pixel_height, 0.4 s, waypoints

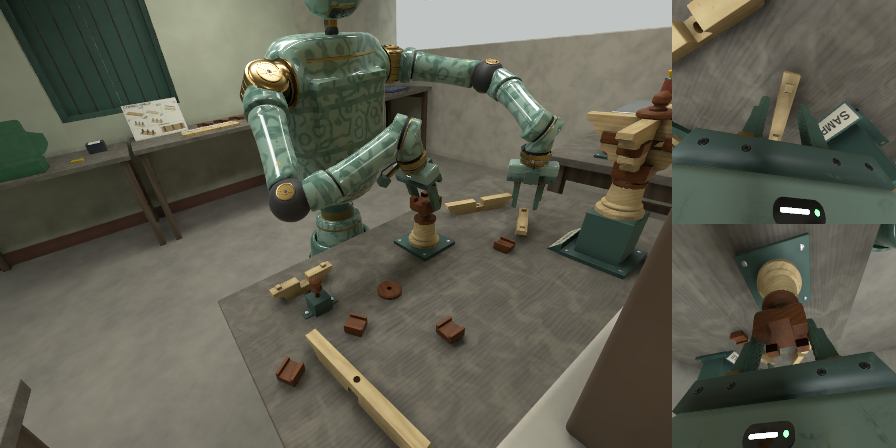R 195 374 727, 31 93 20, -55 0 84, 57. L 487 437 774, 0 100 0, 87 0 -49, 40. Base. Camera 510, -6 50 87, 99 11 0

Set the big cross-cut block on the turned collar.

R425203127500500500490 B500500500
